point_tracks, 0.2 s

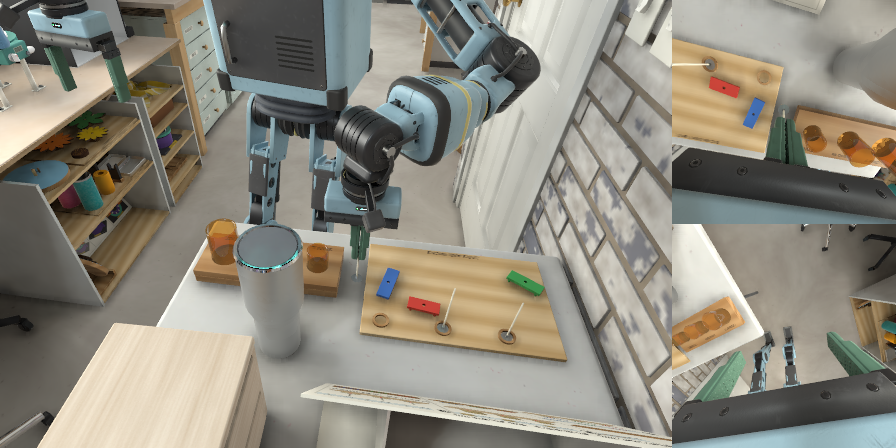R -414 -234 703, -2 76 65, -93 -24 26, 110. L 38 45 681, -3 77 64, -99 -11 9, 1. Base. Camera 620, 2 -76 -65
0: (65.3, 10.8, 0.625)
1: (124.5, 93.3, 0.686)
2: (65.3, 81.5, 0.720)
10: (363.0, 190.9, 0.605)
11: (351.7, 249.1, 0.682)
12: (364.4, 250.5, 0.680)
base: (0.000, 0.000, 0.000)

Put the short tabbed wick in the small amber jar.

10: (338.8, 167.3, 0.617)
11: (330.6, 226.6, 0.696)
12: (342.2, 227.9, 0.694)
